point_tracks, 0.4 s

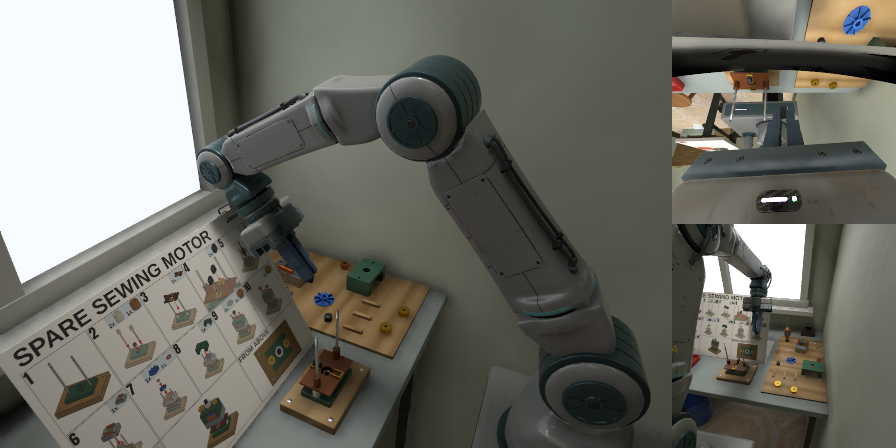R -49 79 768, 56 80 21, 33 -45 83, 7. Base. Camera 626, 1 -87 -48
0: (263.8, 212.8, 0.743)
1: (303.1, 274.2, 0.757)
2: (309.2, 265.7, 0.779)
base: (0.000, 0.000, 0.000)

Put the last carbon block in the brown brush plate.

0: (276.7, 259.3, 0.697)
1: (315.5, 326.2, 0.706)
2: (321.7, 318.6, 0.721)
